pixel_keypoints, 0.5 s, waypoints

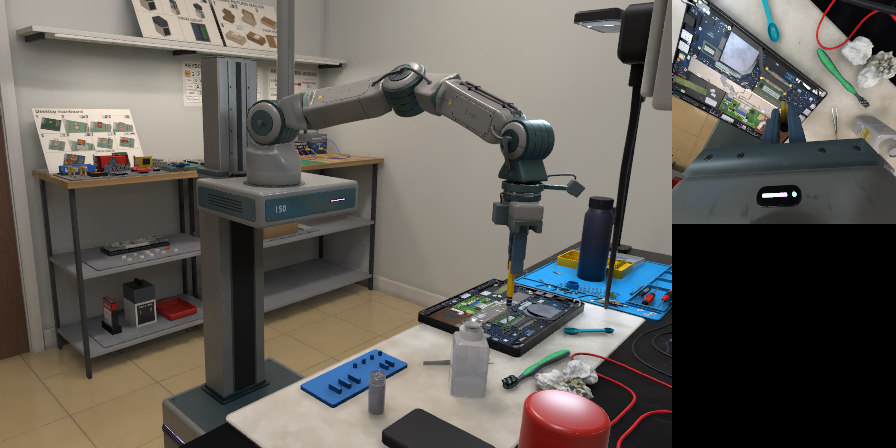R 324 75 927, -1 98 22, -8 21 -97, 10. Base. Camera 409, 2 -97 -23

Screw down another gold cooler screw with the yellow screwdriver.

R681462505669558494680560515 B500500500
